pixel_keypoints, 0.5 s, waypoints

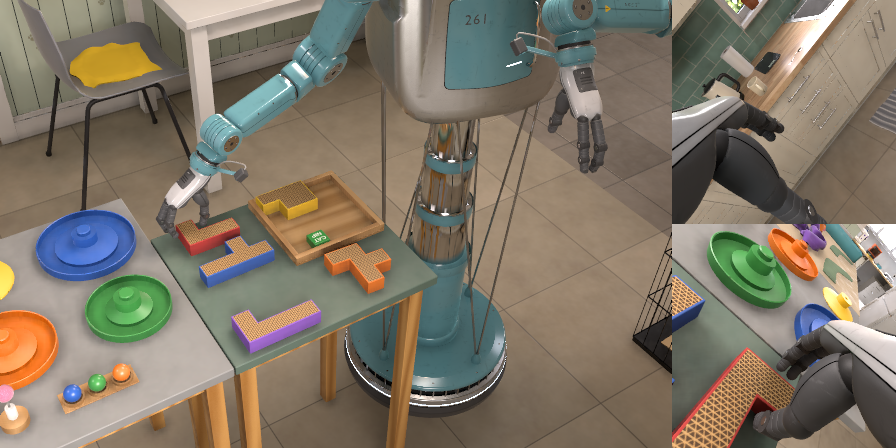R -322 4 1808, -1 75 66, -85 34 -40, 52, tips 15 13 125, 21 80 125, 4 81 125. L 398 -133 1413, -1 75 66, -31 -63 71, 96, tips 15 12 123, 21 -106 124, 4 -106 125. Base. Camera 1237, 1 -75 -66

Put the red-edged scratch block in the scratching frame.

R346440502365498501340512503t502514500i500492501m500492501 L746292500 B500500500
